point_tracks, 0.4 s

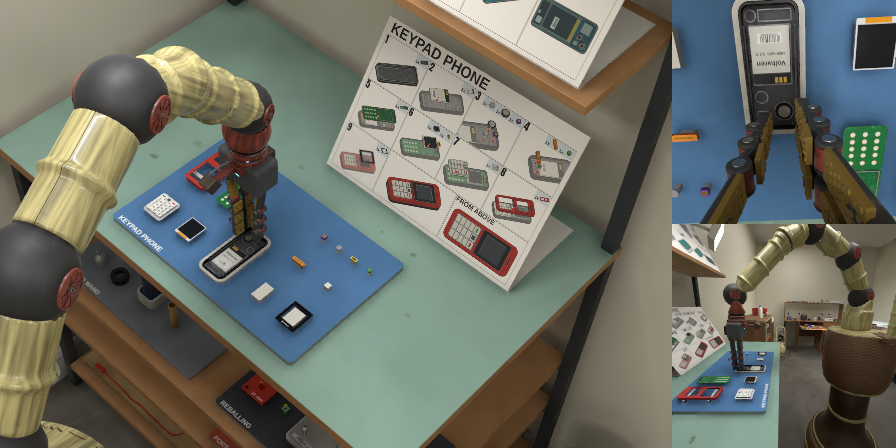R -145 3 1904, -3 65 76, -73 -54 43, 21. Camera 1502, 3 -65 -76
0: (247.7, 177.0, 1.813)
1: (258.1, 231.3, 1.896)
2: (241.3, 218.3, 1.913)

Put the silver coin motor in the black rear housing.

0: (272.3, 172.5, 1.796)
1: (281.0, 227.1, 1.880)
2: (265.1, 214.9, 1.896)
